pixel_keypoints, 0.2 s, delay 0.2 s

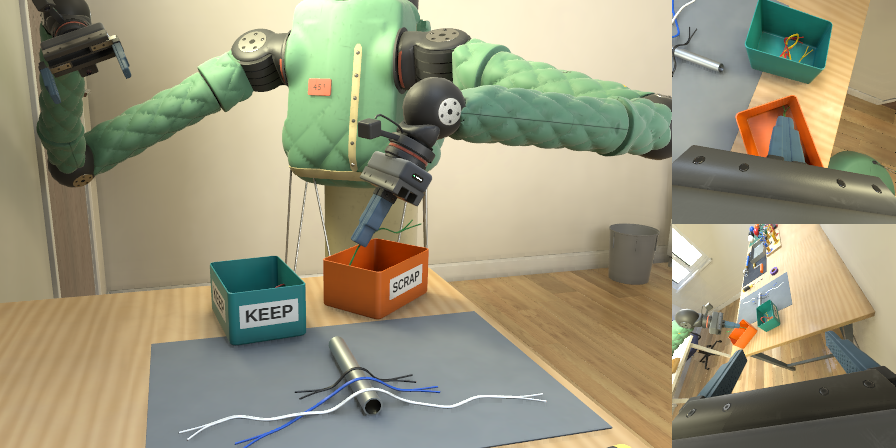R -409 -236 1087, 43 71 -55, -90 39 -19, 110. L 37 18 931, -49 87 3, -37 -23 90, 0. Camera 352, 0 -97 -25

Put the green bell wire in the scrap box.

R242228501293267501217307501 L563455514523561516529568517
